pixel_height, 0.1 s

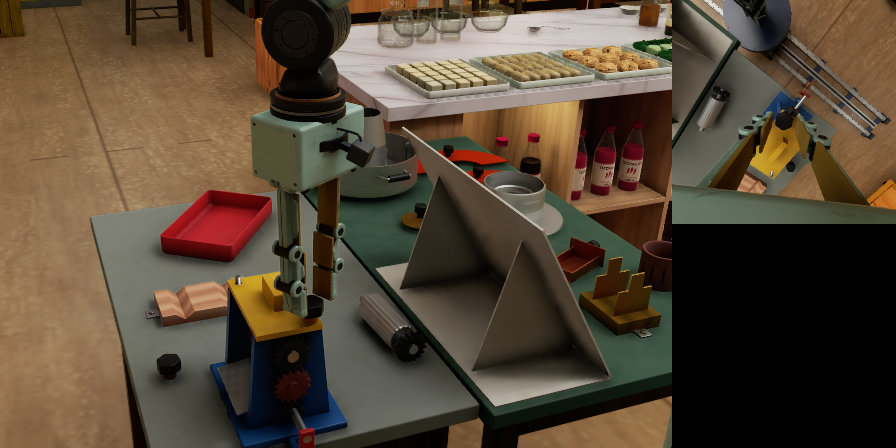R -29 543 943, 1 100 -1, -64 0 -77, 45. Base. Camera 756, 0 43 90, 100 -1 0

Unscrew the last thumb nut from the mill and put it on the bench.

R310295202500500501500 B500500500
